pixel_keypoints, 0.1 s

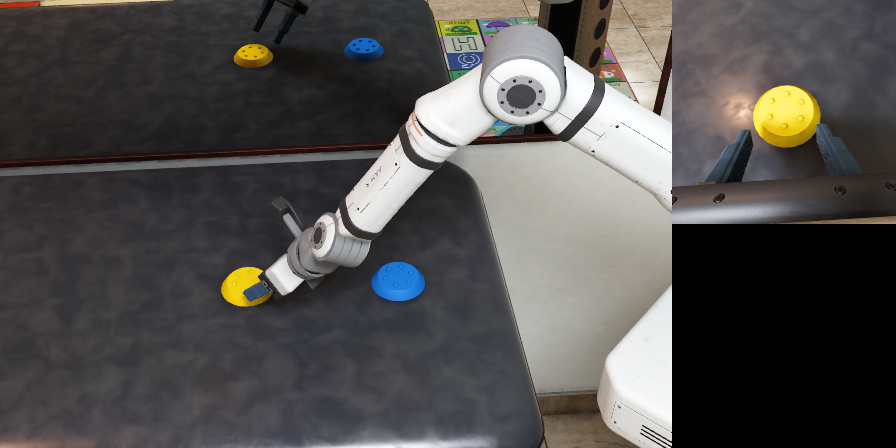R -113 91 1558, -54 30 79, 59 -53 61, 65. Camera 1994, -2 -76 -65

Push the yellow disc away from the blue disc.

R477530474413596467462529484
